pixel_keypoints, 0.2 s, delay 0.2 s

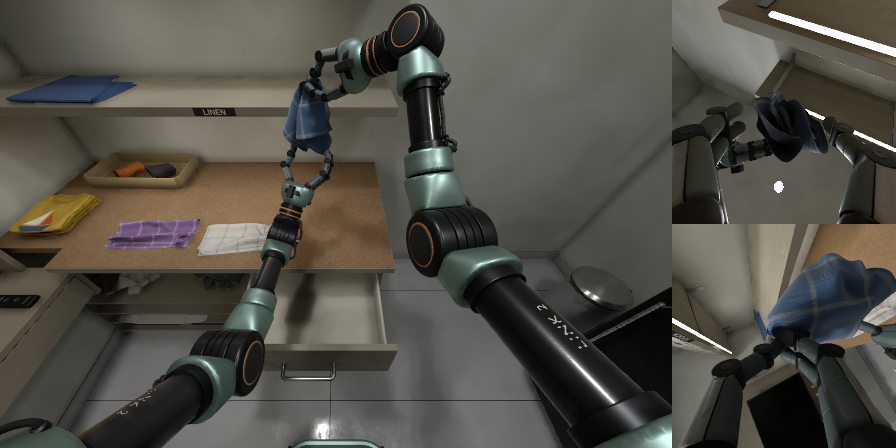R -48 -306 554, -74 -8 67, 23 91 36, 0, tips 0 -8 145, 12 1 147, -12 2 146. L -69 -189 679, 31 -95 3, -91 -29 29, 87, tips 0 52 145, 12 -52 147, -12 -52 147. Base. Head 0 45. Camera 1490, 0 -70 -71

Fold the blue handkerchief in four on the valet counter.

R520262500t500523487i500481489m500483491 L461449502457380503495393500t500500500i500500500m500500500 B500500500 E500500
